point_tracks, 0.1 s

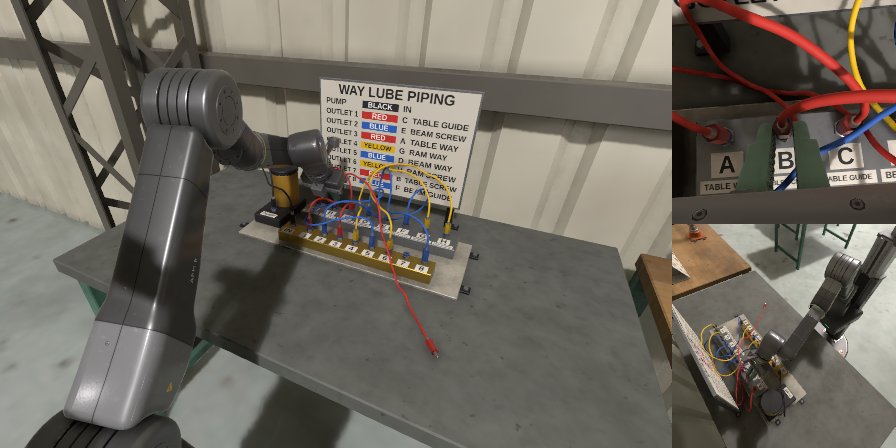R -8 -75 1012, 25 45 86, 90 23 -38, 13. Base. Camera 1356, 0 -85 -53
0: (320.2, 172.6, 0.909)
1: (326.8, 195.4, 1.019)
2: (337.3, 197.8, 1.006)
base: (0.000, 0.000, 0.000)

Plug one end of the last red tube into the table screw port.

0: (320.2, 174.5, 0.911)
1: (328.8, 197.5, 1.018)
2: (335.2, 198.9, 1.011)
